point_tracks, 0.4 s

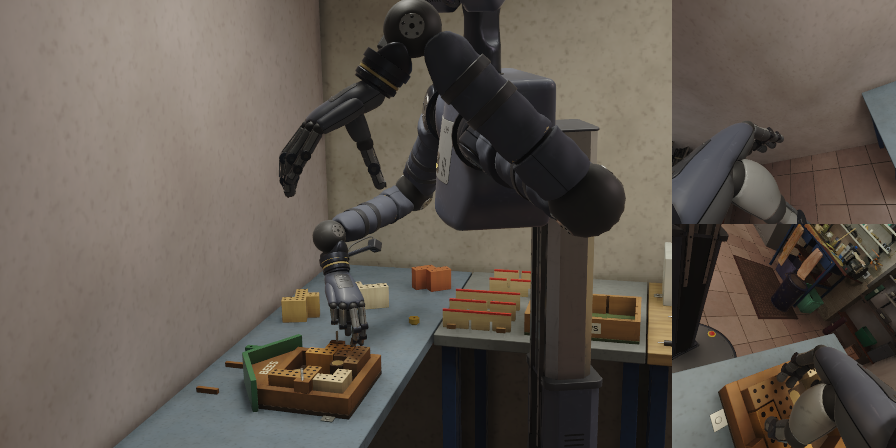R 36 239 1908, 2 97 25, 31 23 -92, 44, tips 15 17 124, 23 76 125, 6 76 126, -10 41 64, -22 39 59. L -1 -54 1166, 4 97 24, 100 -5 5, 96, tips 15 12 123, 21 -106 124, 4 -106 125, -13 -107 122, -28 -104 102. Base. Camera 797, -4 -97 -24
0: (350.7, 280.8, 1.879)
1: (347.0, 328.9, 1.938)
2: (356.8, 339.1, 1.879)
3: (0.015, 0.017, 0.124)
4: (0.023, 0.076, 0.125)
5: (0.006, 0.076, 0.126)
6: (-0.010, 0.041, 0.064)
7: (-0.022, 0.039, 0.059)
10: (330.1, 90.1, 1.137)
11: (377.8, 179.7, 1.169)
12: (289.8, 184.1, 1.164)
13: (0.015, 0.012, 0.123)
14: (0.021, -0.106, 0.124)
15: (0.004, -0.106, 0.125)
16: (-0.013, -0.107, 0.122)
17: (-0.028, -0.104, 0.102)
base: (0.000, 0.000, 0.000)

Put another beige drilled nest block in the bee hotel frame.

0: (355.9, 271.2, 1.946)
1: (359.2, 317.5, 2.007)
2: (354.9, 327.9, 1.945)
5: (0.006, 0.076, 0.125)
6: (-0.010, 0.041, 0.066)
7: (-0.021, 0.039, 0.059)
10: (330.3, 90.0, 1.137)
11: (378.0, 179.5, 1.169)
12: (290.0, 184.0, 1.164)
